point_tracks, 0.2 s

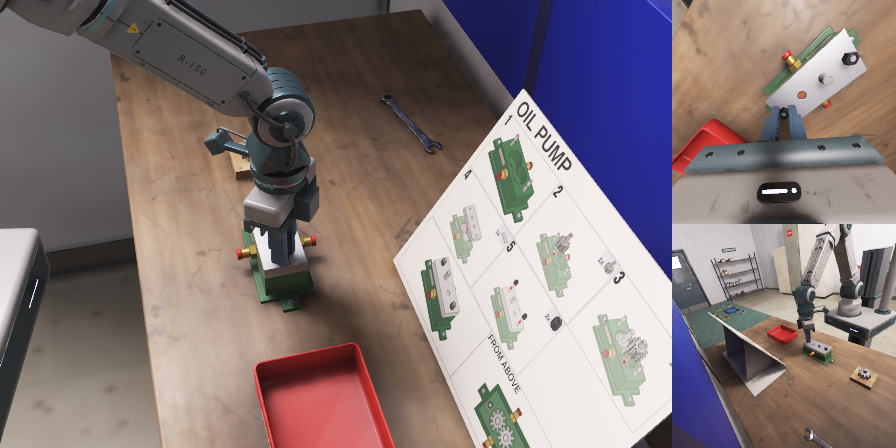R -68 34 1058, -2 73 68, 38 -63 68, 12. Camera 830, 1 -72 -69
0: (279.4, 178.1, 0.976)
1: (276.7, 257.5, 1.048)
2: (287.4, 241.2, 1.069)

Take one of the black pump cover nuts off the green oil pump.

0: (279.7, 177.7, 0.975)
1: (283.5, 254.5, 1.050)
2: (282.0, 243.7, 1.065)
